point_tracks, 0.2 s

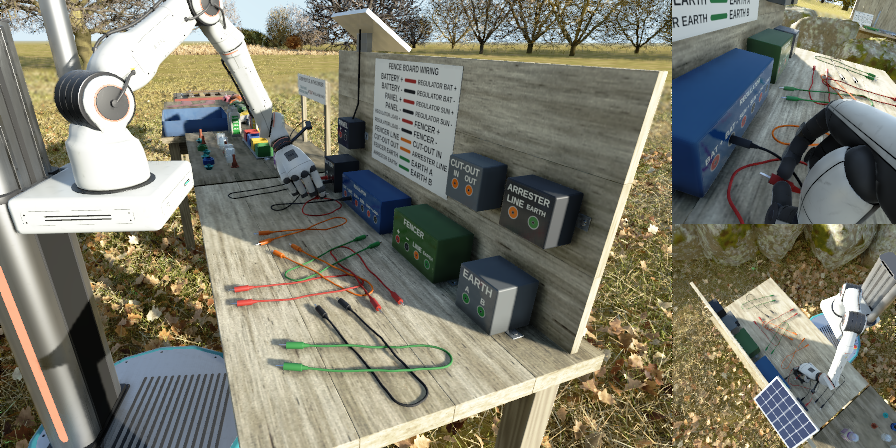R -51 -81 1297, 41 82 40, 29 30 -91, 0, tips 26 53 154, 28 78 157, 10 65 87, -15 62 78, -32 60 70. Base. Camera 495, 0 -91 -42
0: (302.6, 165.1, 1.249)
1: (318.2, 197.0, 1.306)
2: (319.8, 198.6, 1.288)
3: (0.026, 0.053, 0.154)
4: (0.028, 0.078, 0.157)
5: (0.010, 0.065, 0.087)
6: (-0.015, 0.062, 0.078)
7: (-0.032, 0.060, 0.070)
base: (0.000, 0.000, 0.000)

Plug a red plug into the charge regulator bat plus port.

0: (308.8, 164.4, 1.253)
1: (322.6, 197.0, 1.311)
2: (324.5, 198.5, 1.293)
3: (0.027, 0.064, 0.148)
4: (0.028, 0.067, 0.151)
5: (0.010, 0.064, 0.088)
6: (-0.015, 0.062, 0.077)
7: (-0.031, 0.060, 0.070)
